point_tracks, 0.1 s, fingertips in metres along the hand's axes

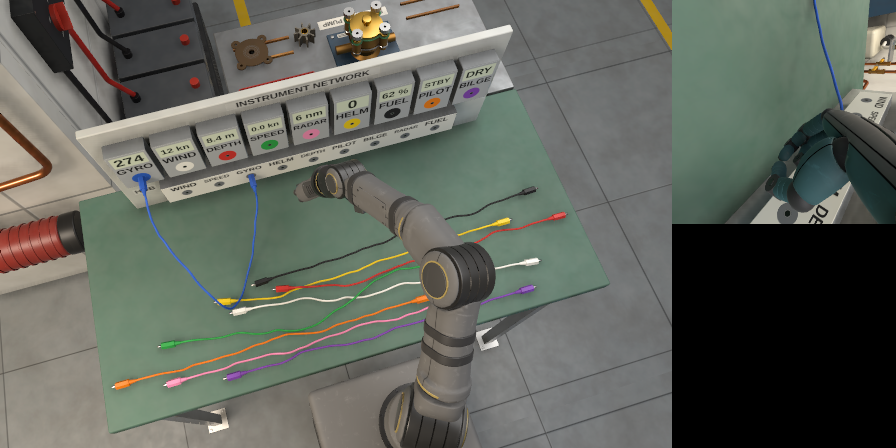R -47 -89 1236, 12 -30 95, -90 37 23, 0, tips 15 31 91, 15 47 92, 6 37 62. Base. Camera 1181, -1 -37 -93
0: (304.5, 196.7, 1.122)
1: (317.7, 181.4, 1.234)
2: (309.7, 184.8, 1.238)
3 thumb: (0.015, 0.031, 0.091)
4 index: (0.015, 0.047, 0.092)
5 middle: (0.006, 0.037, 0.062)
base: (0.000, 0.000, 0.000)

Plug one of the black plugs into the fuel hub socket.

0: (304.9, 197.3, 1.119)
1: (319.2, 181.6, 1.230)
2: (310.7, 185.0, 1.235)
3 thumb: (0.015, 0.028, 0.091)
4 index: (0.015, 0.050, 0.092)
5 middle: (0.005, 0.037, 0.062)
